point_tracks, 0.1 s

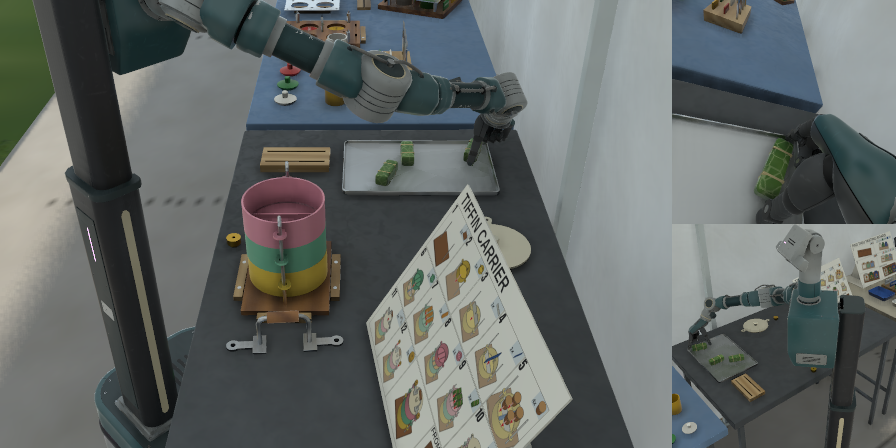R 315 -170 1697, -22 75 63, 35 -54 77, 64, tips 15 -7 125, 15 100 125, 6 43 74, -10 40 66, -22 40 59. Base. Camera 867, -1 -82 -58
0: (493.8, 101.9, 1.622)
1: (471.2, 156.1, 1.665)
2: (478.9, 138.8, 1.729)
3: (0.015, -0.007, 0.125)
4: (0.015, 0.100, 0.125)
5: (0.006, 0.043, 0.074)
6: (-0.010, 0.040, 0.066)
7: (-0.022, 0.040, 0.059)
base: (0.000, 0.000, 0.000)

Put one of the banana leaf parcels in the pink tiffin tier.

0: (493.8, 101.9, 1.622)
1: (471.4, 155.9, 1.666)
2: (478.9, 139.1, 1.728)
3: (0.015, -0.005, 0.125)
4: (0.015, 0.099, 0.125)
5: (0.007, 0.043, 0.074)
7: (-0.021, 0.040, 0.059)
